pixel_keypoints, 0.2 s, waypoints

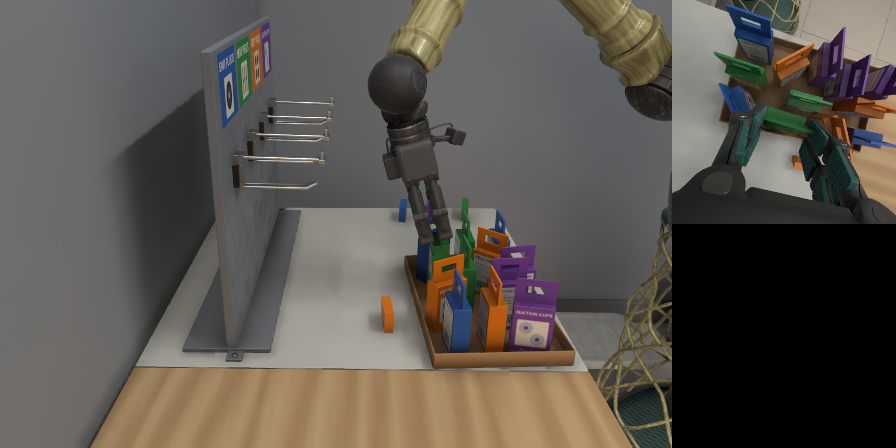R 154 -1 995, 28 89 36, -2 38 -92, 55. Camera 522, -1 -92 -38

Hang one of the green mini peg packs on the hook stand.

R574350488592446482590469487
